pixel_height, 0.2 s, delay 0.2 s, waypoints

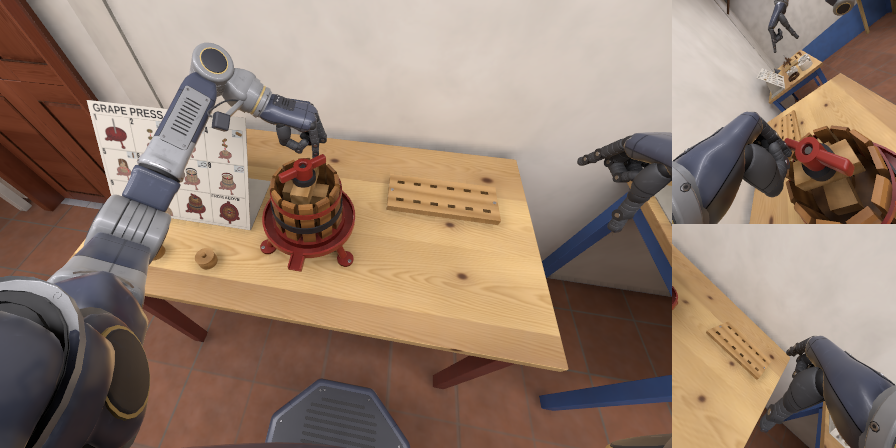R 407 340 300, -1 98 17, -4 -17 98, 72, tips 16 -12 123, 16 105 124, 6 44 74, -10 40 66, -21 39 59. L -50 431 482, 29 96 -2, -95 29 7, 0, tips 21 -44 80, 17 -51 125, 6 -43 75, -10 -40 66, -22 -38 60. Base. Head 10 55. Camera 692, 0 82 57, 100 0 0

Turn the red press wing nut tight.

R599189352500500500501t500500500i500502499m500500499r500499499l500500500 L319164261t501499500i500502500m500500500r500500499l500500500 B500501500 E498500
